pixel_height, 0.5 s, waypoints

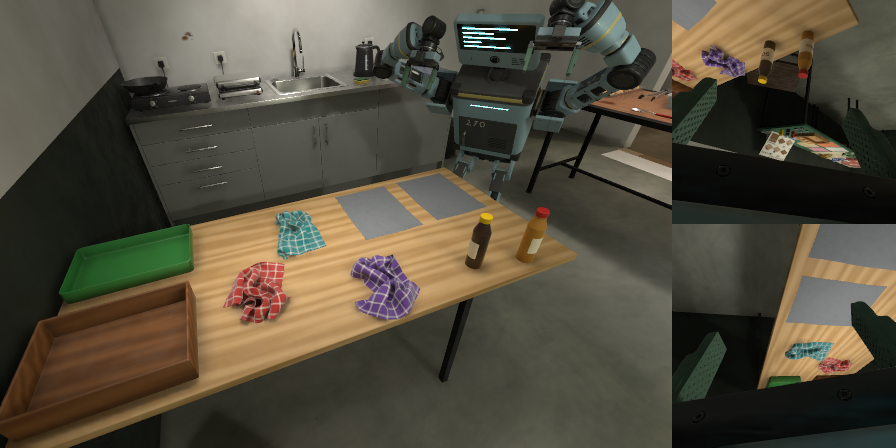R 314 324 1392, -30 91 -30, 71 0 -70, 110. L 647 226 1091, -31 79 -53, 87 1 -49, 110. Base. Camera 681, -2 59 81, 100 4 0

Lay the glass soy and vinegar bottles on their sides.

R415084356500500500500 L545069455500500500500 B513419576
